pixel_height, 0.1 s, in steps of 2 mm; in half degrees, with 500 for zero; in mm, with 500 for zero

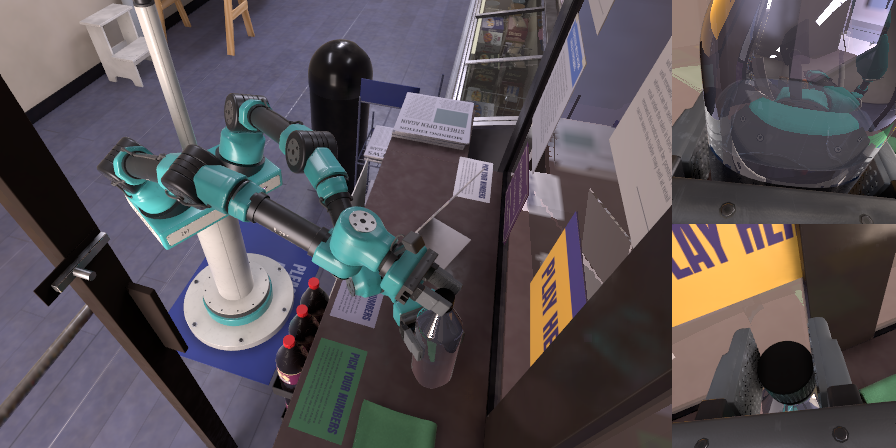R 192 597 375, 80 20 -56, -57 1 -82, 34. L 203 741 362, 35 -9 -93, -93 6 -35, 79. Camera 1801, 1 74 67, 100 -1 0

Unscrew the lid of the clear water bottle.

R445295601497471502466 L437341530499500500490
